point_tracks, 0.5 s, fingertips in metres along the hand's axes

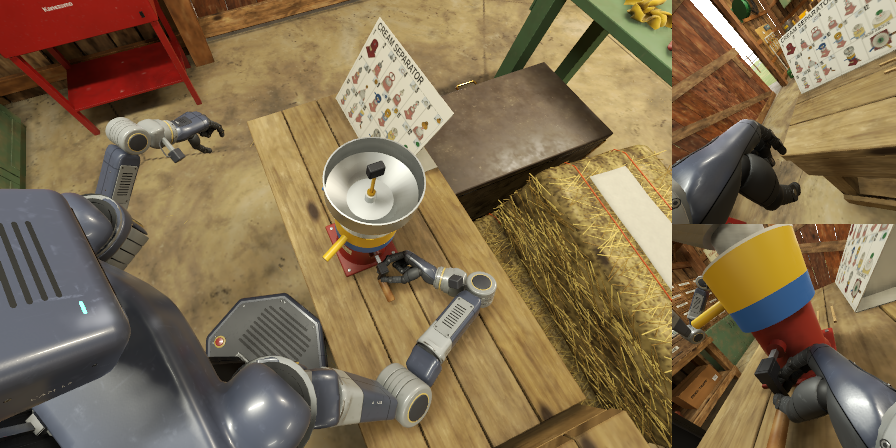R 129 137 819, -86 40 32, -28 -89 36, 6, tips 14 36 124, 23 56 125, 6 56 125, -10 43 56, -22 42 51. L -358 -243 891, 17 19 97, -59 81 -6, 28, tips 15 -17 125, 15 -77 126, 6 -43 74, -10 -41 66, -21 -39 59. Base. Camera 864, -1 -40 -92
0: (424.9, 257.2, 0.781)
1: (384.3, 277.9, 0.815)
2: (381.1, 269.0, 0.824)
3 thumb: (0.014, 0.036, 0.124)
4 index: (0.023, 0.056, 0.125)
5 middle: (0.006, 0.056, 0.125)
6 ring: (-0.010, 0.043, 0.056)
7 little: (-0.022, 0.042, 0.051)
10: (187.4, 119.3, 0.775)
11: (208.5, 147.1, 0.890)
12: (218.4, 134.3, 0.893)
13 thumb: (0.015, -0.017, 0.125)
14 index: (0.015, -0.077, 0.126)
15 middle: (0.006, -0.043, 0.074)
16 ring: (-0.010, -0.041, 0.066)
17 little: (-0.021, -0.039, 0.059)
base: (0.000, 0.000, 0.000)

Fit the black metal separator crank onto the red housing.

0: (423.7, 254.9, 0.782)
1: (382.9, 274.6, 0.818)
2: (380.4, 267.6, 0.825)
3 thumb: (0.015, 0.049, 0.120)
4 index: (0.023, 0.053, 0.124)
5 middle: (0.006, 0.049, 0.122)
10: (187.5, 119.2, 0.775)
11: (208.5, 147.1, 0.890)
12: (218.4, 134.3, 0.893)
13 thumb: (0.015, -0.018, 0.125)
